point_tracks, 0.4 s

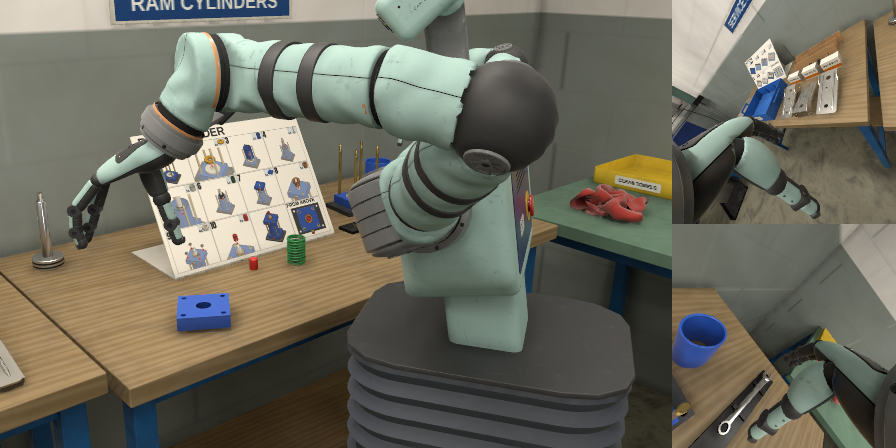R 193 -217 1815, 2 95 32, 66 -25 71, 81, tips 13 -11 103, 18 89 104, 3 90 105. L -221 13 766, -2 94 33, 100 0 3, 81, tips 13 10 103, 18 -89 104, 3 -90 105. Base. Camera 576, 1 -94 -33
0: (411.2, 90.8, 1.776)
1: (398.8, 141.4, 1.779)
2: (421.6, 134.8, 1.850)
3: (0.013, -0.011, 0.103)
4: (0.018, 0.089, 0.104)
5: (0.003, 0.090, 0.105)
10: (120.7, 124.8, 0.726)
11: (177.0, 235.2, 0.767)
12: (82.8, 234.8, 0.764)
13: (0.013, 0.010, 0.103)
14: (0.018, -0.089, 0.104)
15: (0.003, -0.090, 0.105)
base: (0.000, 0.000, 0.000)

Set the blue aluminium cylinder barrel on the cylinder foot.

0: (386.5, 99.3, 1.867)
1: (376.2, 147.6, 1.866)
2: (393.8, 140.7, 1.947)
5: (0.003, 0.089, 0.105)
10: (118.9, 124.9, 0.728)
11: (175.4, 235.0, 0.769)
12: (81.4, 234.8, 0.765)
